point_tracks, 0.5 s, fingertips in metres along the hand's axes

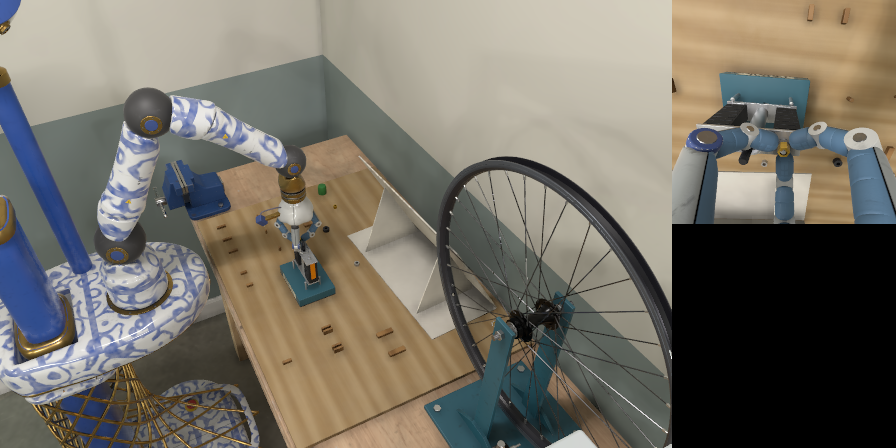R -95 47 1480, 4 75 66, 1 -66 75, 14, tips 0 -15 132, 13 7 133, -13 8 133. Base. Camera 1140, -4 -75 -66
0: (293.9, 205.0, 1.401)
1: (297.4, 246.1, 1.467)
2: (298.2, 237.0, 1.493)
3 thumb: (0.000, -0.015, 0.132)
4 index: (0.013, 0.007, 0.133)
5 middle: (-0.013, 0.008, 0.133)
base: (0.000, 0.000, 0.000)

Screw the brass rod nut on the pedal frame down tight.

0: (294.5, 205.3, 1.402)
1: (297.9, 244.9, 1.472)
2: (298.8, 238.7, 1.490)
3 thumb: (0.000, -0.008, 0.133)
4 index: (0.007, 0.004, 0.133)
5 middle: (-0.009, 0.005, 0.133)
